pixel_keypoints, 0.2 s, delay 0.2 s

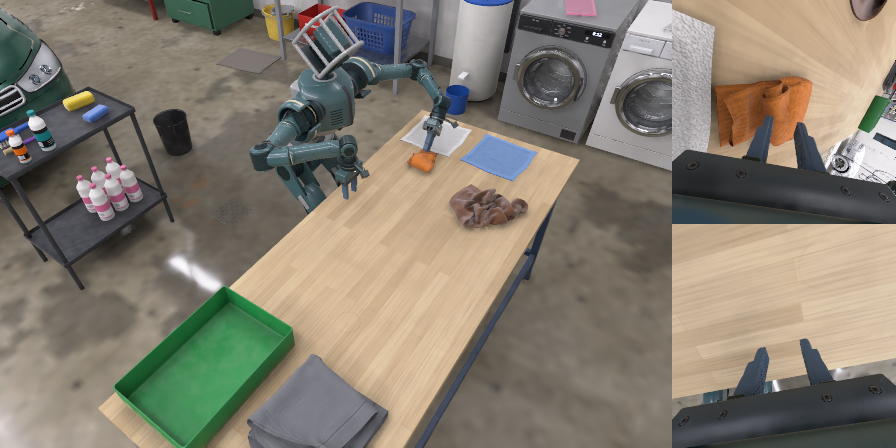R 52 -120 1857, 5 72 69, -59 58 -56, 42. L 398 -332 2175, -31 95 7, -39 -6 -92, 28. Base. Camera 1350, -4 -72 -69

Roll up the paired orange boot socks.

R512413500 L598340485588381492591381497 B500500500
